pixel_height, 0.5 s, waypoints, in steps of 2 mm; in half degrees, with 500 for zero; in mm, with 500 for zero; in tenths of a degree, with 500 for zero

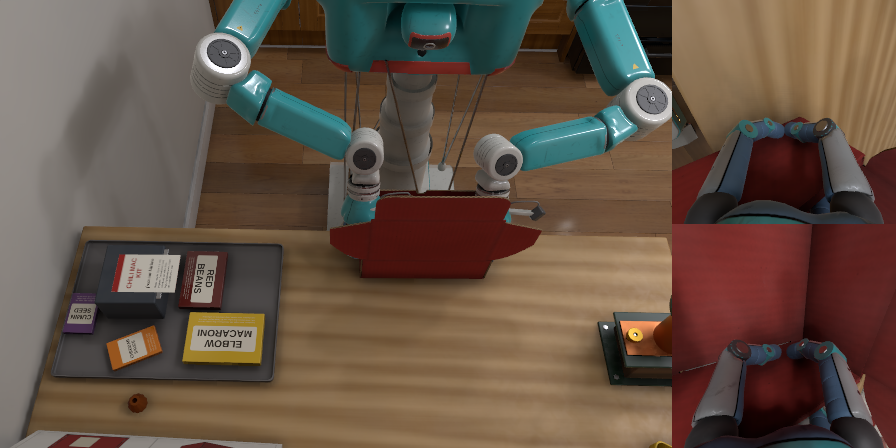R 49 1052 569, -1 87 -49, -71 -35 -61, 13, tips 0 -13 119, 13 0 120, 0 13 119, -13 0 119. L 287 1058 558, -1 87 -49, 60 -39 -70, 16, tips 0 10 120, 9 0 119, 0 -19 119, -14 0 121. Base. Camera 1899, 0 86 51, 100 0 0

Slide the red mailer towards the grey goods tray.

R360253420498500501487t500506497i486500492m500488493r512500494 L478257417499500500486t500490494i487500492m500507496r520500488 B576500500
